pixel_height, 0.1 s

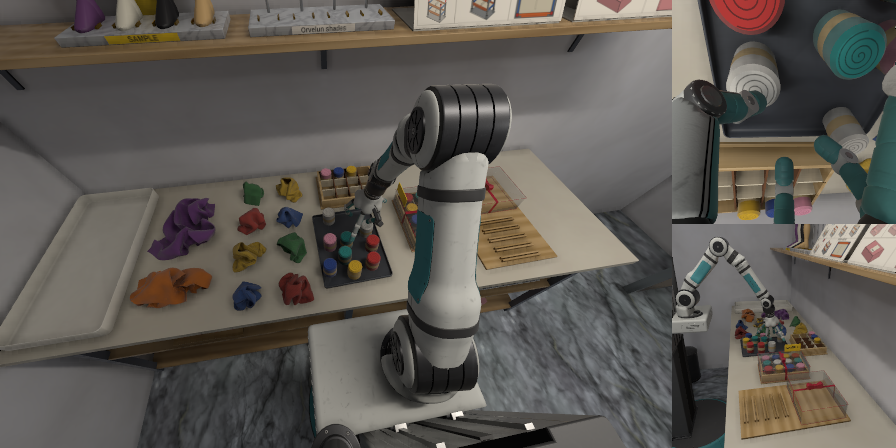R 94 742 583, -17 97 15, -78 -23 59, 57, tips 0 -37 147, 111 -36 131, 21 30 146, -21 30 146, -113 -37 129. Base. Camera 854, 0 81 59, 100 0 0

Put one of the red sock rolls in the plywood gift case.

R364225110499484500499t500501500i502499498m500500500r500499500l500500500 B500500500
